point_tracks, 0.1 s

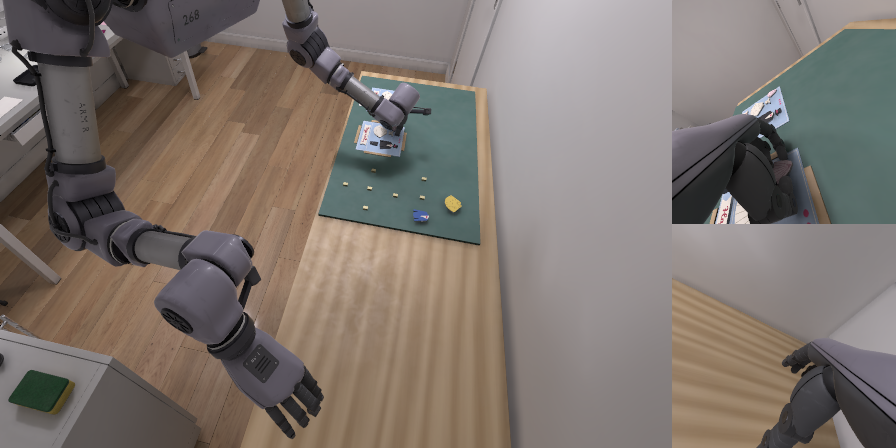R -82 247 582, -3 61 79, 84 44 -31, 96, tips 15 -12 123, 26 105 124, 5 106 125, -16 106 122, -40 102 103. L 214 -331 1308, -3 61 79, -4 79 -61, 11, tips 15 -28 108, 23 -65 109, 5 -44 74, -11 -40 66, -27 -38 59. Base. Camera 1654, 3 -61 -79
0: (275.8, 354.6, 0.488)
1: (254.6, 359.4, 0.600)
2: (313.5, 401.3, 0.565)
3: (0.015, -0.012, 0.123)
4: (0.026, 0.105, 0.124)
5: (0.005, 0.106, 0.125)
6: (-0.016, 0.106, 0.122)
7: (-0.040, 0.102, 0.103)
10: (401.3, 100.0, 1.213)
11: (395.8, 132.4, 1.298)
12: (395.2, 126.9, 1.317)
13: (0.015, -0.028, 0.108)
14: (0.023, -0.065, 0.109)
15: (0.005, -0.044, 0.074)
16: (-0.011, -0.040, 0.066)
17: (-0.027, -0.038, 0.059)
base: (0.000, 0.000, 0.000)

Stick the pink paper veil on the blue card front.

0: (275.7, 354.7, 0.488)
1: (254.6, 359.4, 0.600)
2: (313.5, 401.3, 0.564)
10: (401.6, 98.5, 1.209)
11: (396.1, 131.1, 1.295)
12: (395.5, 125.6, 1.314)
13: (0.015, -0.028, 0.109)
14: (0.022, -0.065, 0.109)
